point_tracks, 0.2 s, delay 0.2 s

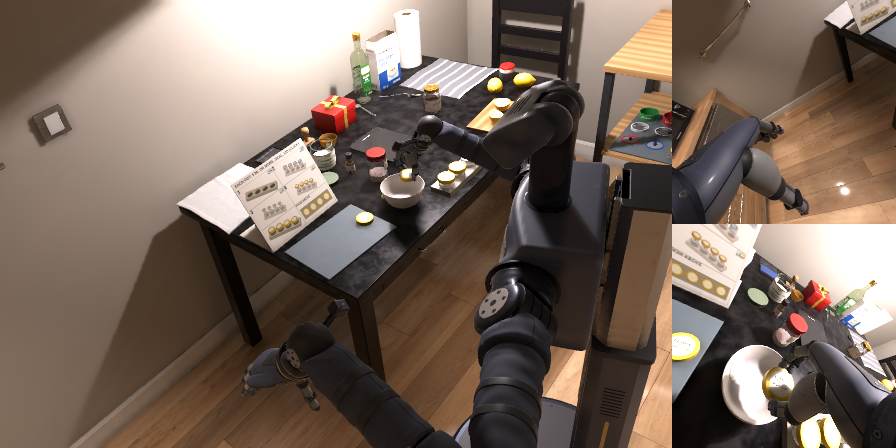R 225 -160 1801, 14 77 62, -49 -49 72, 47, tips 16 17 124, 24 79 125, 6 79 125, -10 42 56, -22 42 51. L -87 297 1026, 15 77 61, 84 23 -49, 96, tips 15 12 123, 21 -106 124, 4 -106 125, -13 -107 122, -28 -104 102. Base. Camera 1875, -15 -78 -61
0: (404.7, 138.3, 1.727)
1: (413.7, 176.2, 1.777)
2: (401.2, 167.0, 1.826)
3: (0.016, 0.017, 0.124)
4: (0.024, 0.079, 0.125)
5: (0.006, 0.079, 0.125)
6: (-0.010, 0.042, 0.056)
7: (-0.022, 0.042, 0.051)
10: (271.1, 347.6, 0.953)
11: (312.9, 403.7, 0.998)
12: (260.4, 379.5, 1.055)
13: (0.015, 0.012, 0.123)
14: (0.021, -0.106, 0.124)
15: (0.004, -0.106, 0.125)
16: (-0.013, -0.107, 0.122)
17: (-0.028, -0.104, 0.102)
base: (0.000, 0.000, 0.000)

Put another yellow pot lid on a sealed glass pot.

0: (429.9, 127.0, 1.765)
1: (436.2, 163.8, 1.820)
2: (427.1, 156.5, 1.859)
3: (0.018, 0.047, 0.116)
4: (0.022, 0.063, 0.122)
5: (0.006, 0.062, 0.121)
6: (-0.010, 0.043, 0.056)
10: (271.2, 347.6, 0.953)
11: (313.0, 403.7, 0.998)
12: (260.5, 379.5, 1.055)
